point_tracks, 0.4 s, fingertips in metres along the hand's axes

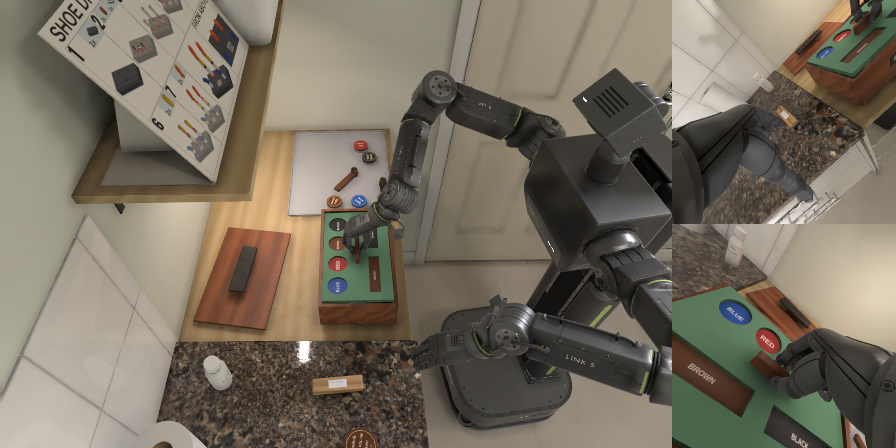R 56 65 1192, 0 68 73, -100 0 0, 7, tips 14 28 104, 21 48 106, 6 48 105, -9 36 47, -19 36 43. L 216 272 925, 4 63 78, 99 7 -10, 81, tips 13 10 103, 18 -89 104, 3 -90 105, -11 -90 102, -24 -88 86. Base. Camera 1088, -3 -63 -78
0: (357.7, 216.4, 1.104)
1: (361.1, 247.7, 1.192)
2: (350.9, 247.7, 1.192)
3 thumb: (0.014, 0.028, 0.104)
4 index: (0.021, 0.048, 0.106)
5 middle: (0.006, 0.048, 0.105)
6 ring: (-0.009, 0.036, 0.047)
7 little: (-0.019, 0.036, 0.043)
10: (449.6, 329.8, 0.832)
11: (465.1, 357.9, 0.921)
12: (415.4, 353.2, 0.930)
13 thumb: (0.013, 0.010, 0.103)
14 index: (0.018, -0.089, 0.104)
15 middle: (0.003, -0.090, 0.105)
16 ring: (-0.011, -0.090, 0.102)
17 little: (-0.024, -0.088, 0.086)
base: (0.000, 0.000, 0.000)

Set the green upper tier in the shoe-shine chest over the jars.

0: (358.0, 225.9, 1.121)
1: (360.2, 254.6, 1.212)
2: (352.8, 254.4, 1.213)
3 thumb: (0.015, 0.045, 0.098)
4 index: (0.019, 0.039, 0.103)
5 middle: (0.005, 0.040, 0.101)
7 little: (-0.018, 0.035, 0.043)
10: (449.7, 329.6, 0.832)
11: (465.1, 357.8, 0.921)
12: (415.4, 353.1, 0.930)
